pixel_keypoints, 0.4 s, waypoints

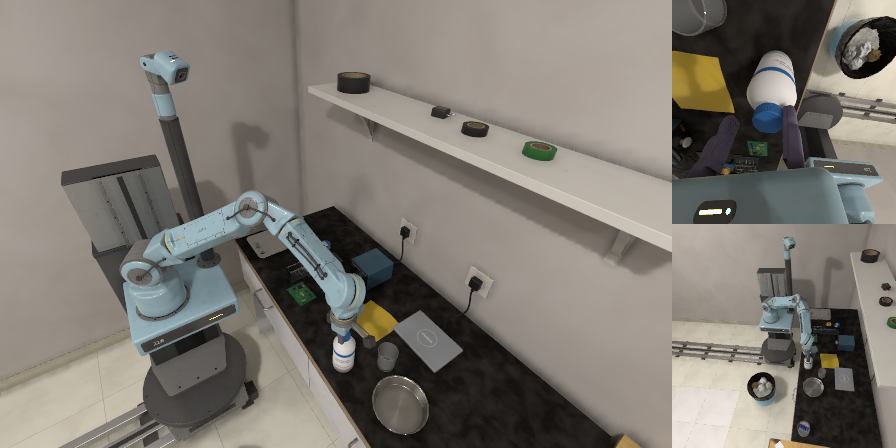R 17 318 876, -2 81 59, -55 48 -68, 54. Camera 919, 2 -81 -59

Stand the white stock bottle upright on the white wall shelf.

R498606537510655495493681465
